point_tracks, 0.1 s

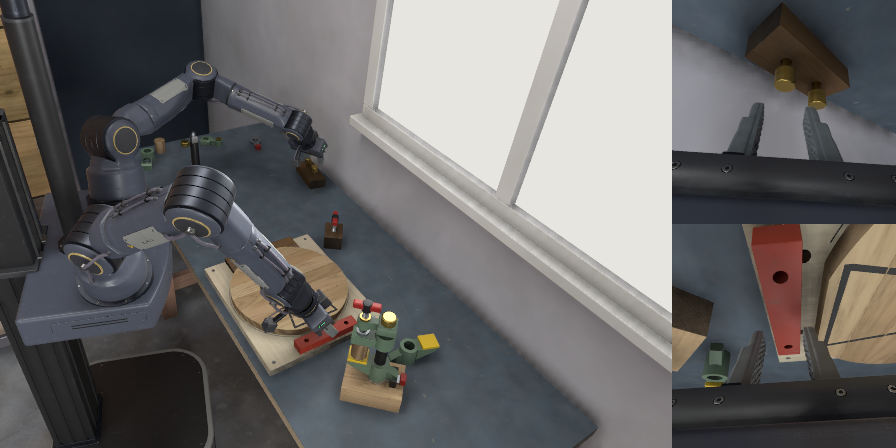R -21 237 1247, 37 51 77, -55 -55 63, 36. L -71 -222 1767, 18 30 94, -91 -32 28, 38. Base. Camera 1020, 9 -78 -61
0: (304.8, 304.0, 1.154)
1: (332.7, 332.5, 1.229)
2: (319.9, 316.3, 1.265)
10: (305.2, 140.0, 1.655)
11: (305.9, 153.6, 1.775)
12: (321.5, 158.5, 1.759)
base: (0.000, 0.000, 0.000)

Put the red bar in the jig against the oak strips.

0: (307.7, 305.2, 1.146)
1: (331.4, 328.5, 1.232)
2: (326.7, 322.6, 1.245)
10: (305.3, 139.9, 1.655)
11: (305.9, 153.6, 1.775)
12: (321.5, 158.5, 1.759)
